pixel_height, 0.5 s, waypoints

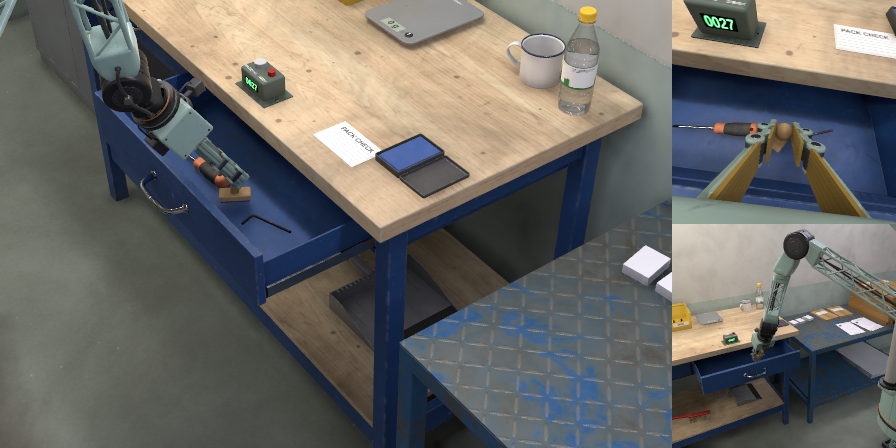R -217 1310 1709, 45 83 32, 58 -1 -81, 28. Camera 1399, -1 65 76, 100 1 0

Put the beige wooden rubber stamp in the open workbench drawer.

R232180067501500500491
